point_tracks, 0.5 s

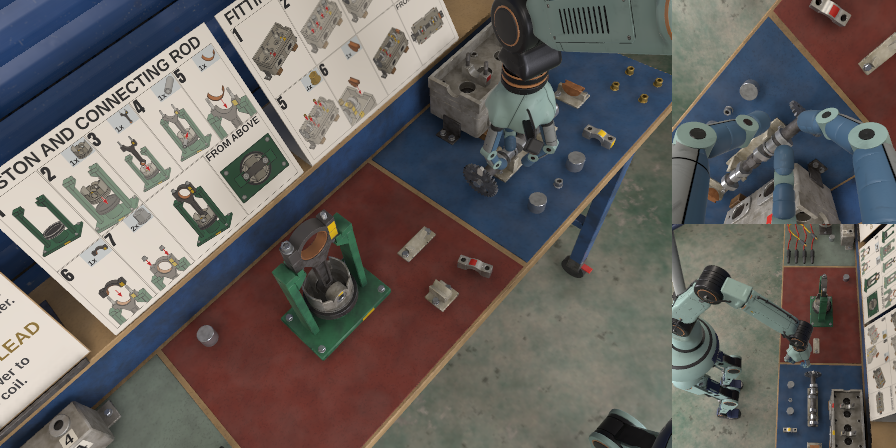R 278 -109 841, 17 56 81, -85 -33 41, 27, tips 0 -22 147, 19 11 147, -19 11 147. Base. Camera 863, -17 -53 -83
0: (520.3, 95.8, 0.744)
1: (527.2, 157.6, 0.832)
2: (497.6, 149.2, 0.851)
3: (0.000, -0.022, 0.147)
4: (0.019, 0.011, 0.147)
5: (-0.019, 0.011, 0.147)
base: (0.000, 0.000, 0.000)

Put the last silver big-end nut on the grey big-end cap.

0: (579.6, 93.5, 0.807)
1: (578.9, 142.6, 0.905)
2: (551.0, 148.4, 0.908)
4: (0.019, 0.010, 0.146)
5: (-0.018, 0.011, 0.146)
